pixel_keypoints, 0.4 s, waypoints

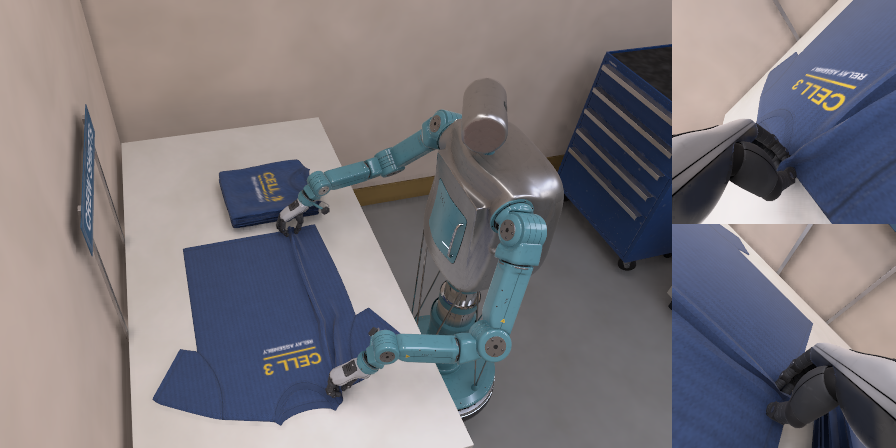R -162 29 2027, -5 72 70, -96 16 -23, 19, tips 15 29 125, 21 62 126, 4 64 126. L 17 468 1591, -4 72 70, 96 -16 23, 1, tips 17 -43 120, 21 -58 123, 4 -60 123. Base. Camera 2258, 4 -72 -70

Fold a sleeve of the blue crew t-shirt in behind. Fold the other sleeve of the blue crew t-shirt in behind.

R454475502457511501452513503t501514496i500489497m500494498 L507711502508745501503747503t499498500i499505500m500503501 B500500500
